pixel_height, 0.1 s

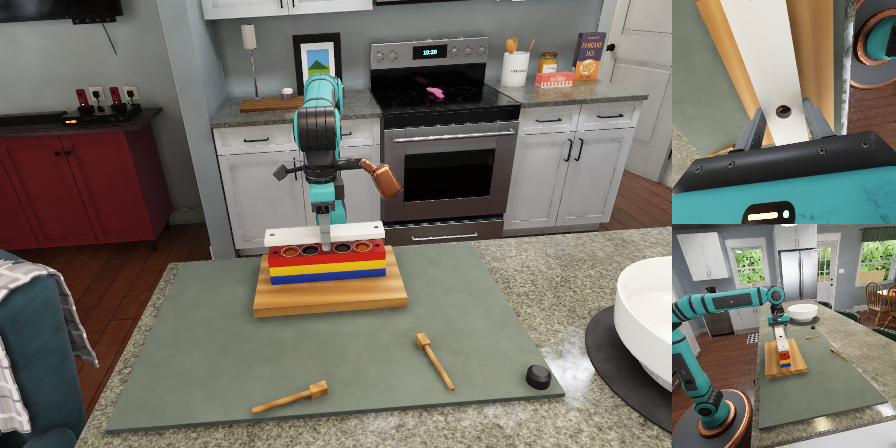R -47 458 809, 0 100 0, -5 0 100, 51. Base. Camera 610, -3 48 88, 100 5 0

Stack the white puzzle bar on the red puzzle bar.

R325233142500500500495 B500500500
